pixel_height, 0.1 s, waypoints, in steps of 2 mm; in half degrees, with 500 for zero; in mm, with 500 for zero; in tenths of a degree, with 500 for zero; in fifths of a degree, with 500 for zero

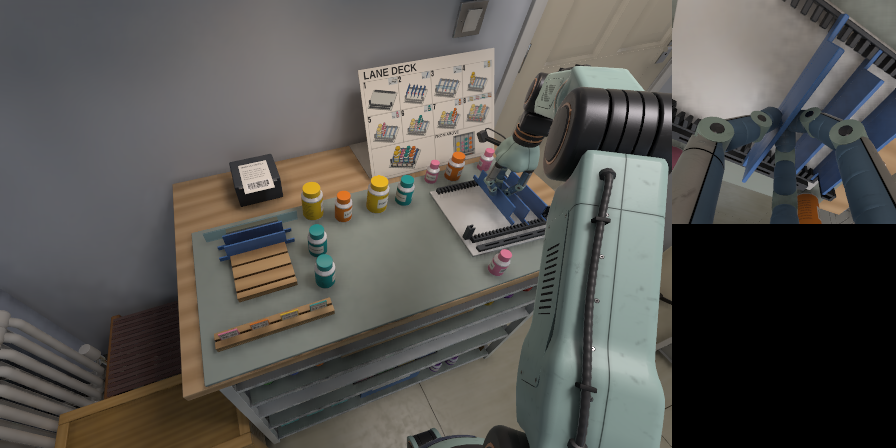R 408 581 605, -4 100 -1, 96 4 28, 1, tips 0 -10 146, 6 5 145, -6 5 146. Base. Head -19 50. Camera 1518, 0 76 65, 100 0 0

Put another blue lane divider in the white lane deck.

R497192466495499497499t500511494i489492492m512491492 B500500500 E503500
